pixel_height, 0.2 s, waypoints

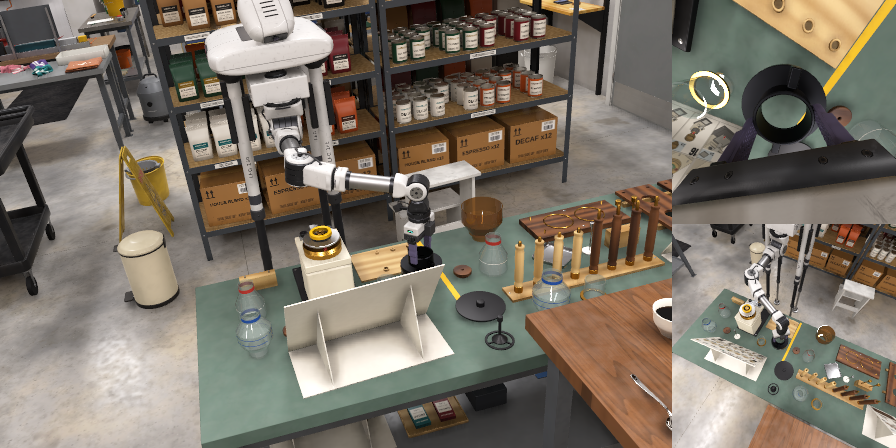R 142 990 1562, -1 100 0, 57 0 82, 77. Base. Camera 1117, -6 48 88, 99 12 0

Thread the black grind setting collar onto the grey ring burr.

R408241171501460500490 B500500500
